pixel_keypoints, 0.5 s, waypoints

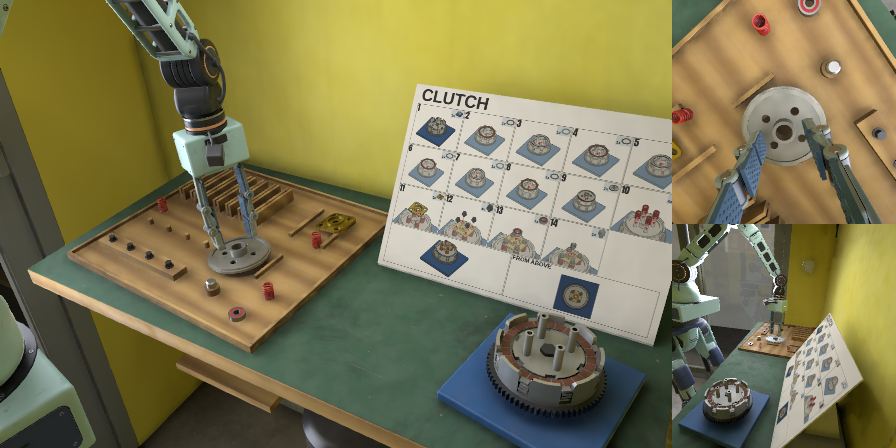R -171 10 1001, 14 86 49, -84 36 -40, 46. Base. Camera 610, -6 -84 -54

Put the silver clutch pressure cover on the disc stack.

R383429515417514514382535514 B500500500
